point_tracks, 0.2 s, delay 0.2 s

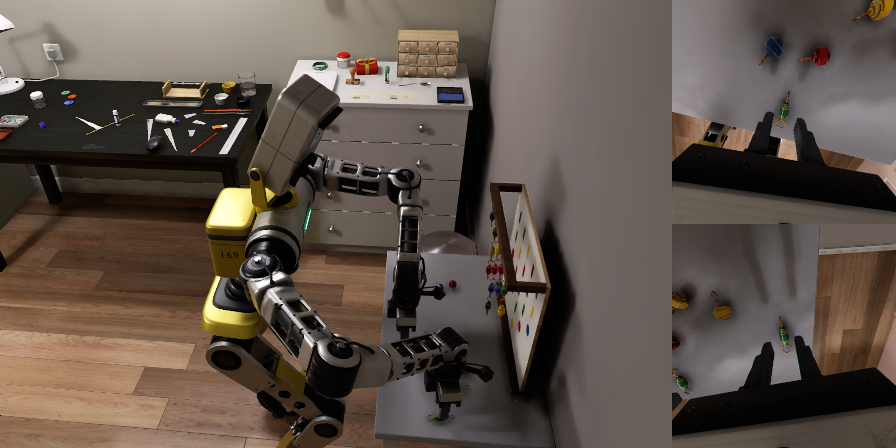R 243 419 1344, 3 79 61, 6 61 -79, 30. L 176 288 1519, 3 80 60, -5 61 -79, 30. Base. Camera 1205, -3 -80 -61
0: (445.3, 371.9, 1.271)
1: (438.7, 396.1, 1.364)
2: (443.1, 414.7, 1.324)
10: (404.9, 300.9, 1.446)
11: (403.2, 341.4, 1.499)
12: (402.4, 326.8, 1.539)
base: (0.000, 0.000, 0.000)

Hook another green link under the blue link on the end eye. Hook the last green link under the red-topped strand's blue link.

0: (444.1, 381.2, 1.290)
1: (437.7, 404.5, 1.383)
2: (441.8, 423.1, 1.343)
10: (404.4, 309.8, 1.465)
11: (402.8, 349.5, 1.518)
12: (402.0, 334.9, 1.558)
